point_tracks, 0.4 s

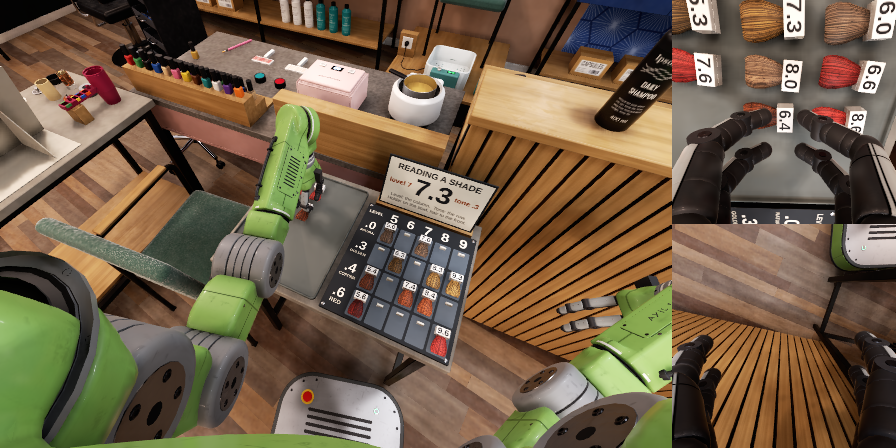R 554 210 599, 0 55 83, -98 -15 10, 126, tips 18 -74 147, 18 74 147, -18 74 147, -18 -74 147. L -80 -67 818, 0 55 83, 41 -76 50, 22, tips 19 19 147, 18 -19 147, -18 -19 146, -18 19 146. Base. Head 10 56. Camera 691, 0 -55 -83
0: (656.5, 306.2, 0.499)
1: (641.3, 331.1, 0.592)
2: (565.3, 318.0, 0.607)
3: (0.018, -0.074, 0.147)
4: (0.018, 0.074, 0.147)
5: (-0.018, 0.074, 0.147)
6: (-0.018, -0.074, 0.147)
10: (302.6, 169.0, 0.717)
11: (310.1, 193.8, 0.828)
12: (303.2, 204.6, 0.807)
13: (0.019, 0.019, 0.147)
14: (0.018, -0.019, 0.147)
15: (-0.018, -0.019, 0.146)
16: (-0.018, 0.019, 0.146)
base: (0.000, 0.000, 0.000)
head: (0.181, 0.982)

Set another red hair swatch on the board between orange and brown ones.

0: (656.6, 306.3, 0.499)
1: (641.4, 331.1, 0.592)
2: (565.4, 318.0, 0.607)
10: (302.0, 169.9, 0.721)
11: (309.4, 194.3, 0.832)
12: (302.5, 205.1, 0.811)
13: (0.018, 0.019, 0.147)
